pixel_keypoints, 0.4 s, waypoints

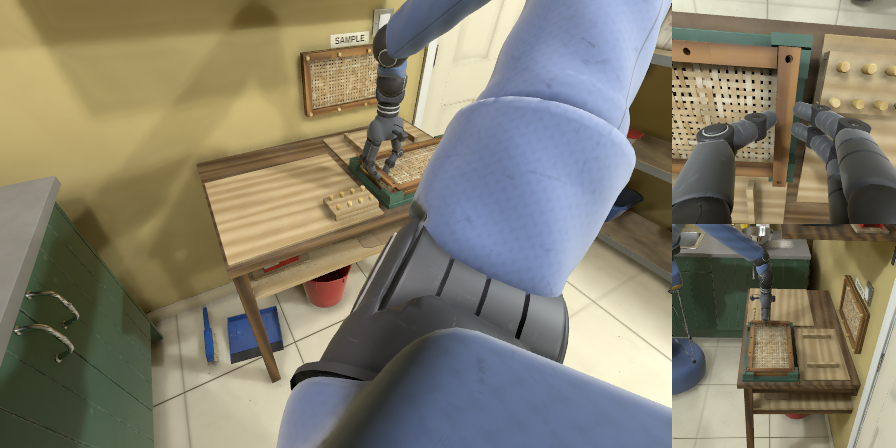R 141 -172 939, 0 74 67, -89 30 -33, 19, tips 0 -21 176, 15 21 178, -15 20 178. Base. Head -63 42. Camera 582, 0 -74 -67

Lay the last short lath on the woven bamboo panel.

R548365501547416499540419504t500514495i500489496m500488496 B500500500
